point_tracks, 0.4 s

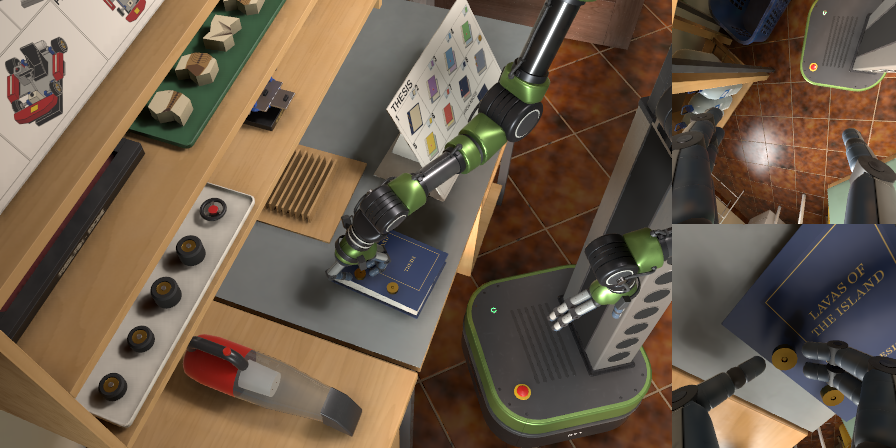R 54 112 1633, 11 52 85, 93 -35 10, 35, tips 0 -27 130, 12 26 131, -12 26 131. L 519 191 1518, -20 59 79, 95 -7 29, 126, tips 0 75 145, 12 -74 147, -12 -74 147. Base. Camera 1485, -8 -54 -84
0: (354.4, 246.9, 1.531)
1: (347.5, 278.0, 1.630)
2: (370.6, 269.1, 1.635)
3: (0.000, -0.027, 0.130)
4: (0.012, 0.026, 0.131)
5: (-0.012, 0.026, 0.131)
10: (614.8, 285.4, 1.424)
11: (615.9, 312.0, 1.539)
12: (555.4, 319.4, 1.497)
13: (0.000, 0.075, 0.145)
14: (0.012, -0.074, 0.147)
15: (-0.012, -0.074, 0.147)
base: (0.000, 0.000, 0.000)

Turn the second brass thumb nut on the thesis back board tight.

0: (354.2, 246.0, 1.532)
1: (347.4, 278.7, 1.628)
2: (369.4, 268.2, 1.637)
3: (0.000, -0.026, 0.130)
4: (0.012, 0.025, 0.131)
10: (614.8, 285.4, 1.424)
11: (615.9, 312.0, 1.539)
12: (555.3, 319.5, 1.497)
